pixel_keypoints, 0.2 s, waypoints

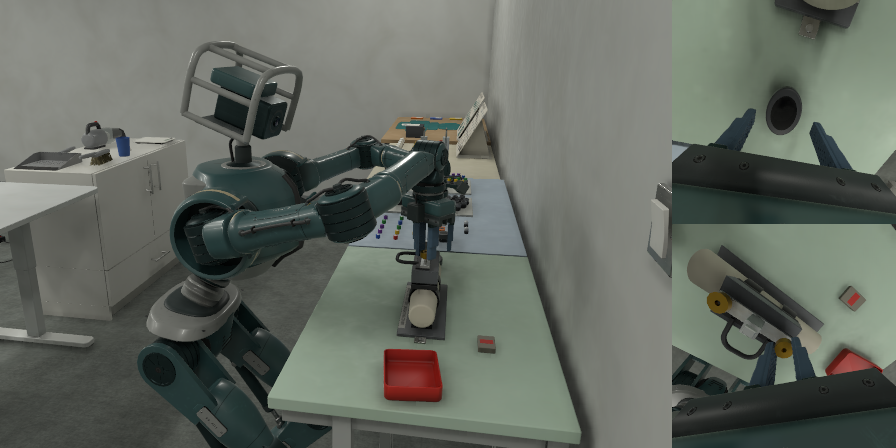R 193 59 1274, 1 95 30, 61 23 -76, 22. L 260 56 1600, 1 95 30, -98 -5 18, 76. Base. Camera 598, 0 -95 -30

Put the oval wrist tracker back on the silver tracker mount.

R590464502584543495591547508 L597466500 B500500500
